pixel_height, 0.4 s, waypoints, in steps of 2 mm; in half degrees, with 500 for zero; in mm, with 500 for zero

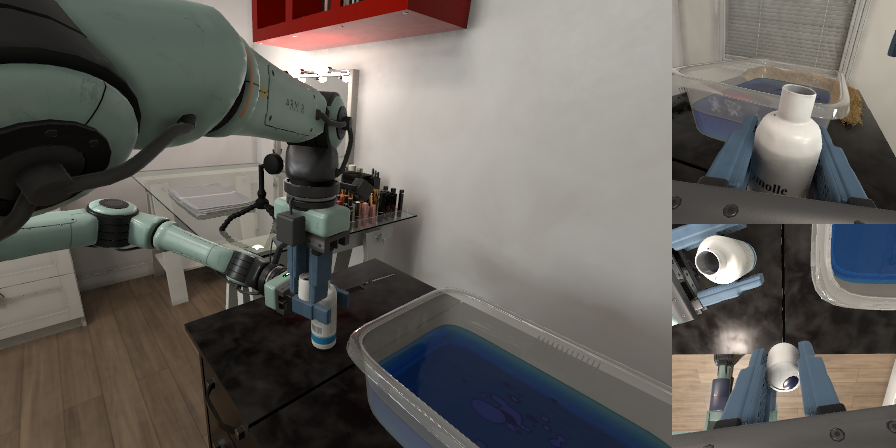R -27 242 417, -1 100 0, 76 1 -65, 28. L 11 330 506, 82 0 -57, -57 5 -82, 48. Camera 1196, 2 33 94, 100 -5 0

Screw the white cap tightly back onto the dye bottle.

R319263472500480499495 L326313425496519504496
